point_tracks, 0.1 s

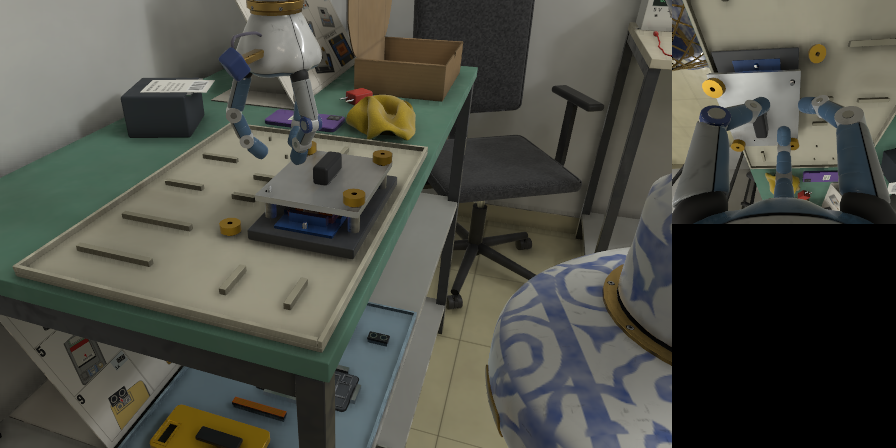R -61 -93 634, 1 86 51, -61 -40 68, 38, tips 0 -27 146, 23 14 146, -23 13 146. Base. Camera 1208, -1 -86 -51
0: (276.9, 38.3, 0.573)
1: (297.4, 151.6, 0.615)
2: (270.3, 137.0, 0.654)
3: (0.000, -0.027, 0.146)
4: (0.023, 0.014, 0.146)
5: (-0.023, 0.013, 0.146)
base: (0.000, 0.000, 0.000)

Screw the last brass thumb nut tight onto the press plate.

0: (260.1, 43.4, 0.567)
1: (290.1, 153.5, 0.618)
2: (246.8, 145.7, 0.639)
4: (0.024, 0.013, 0.146)
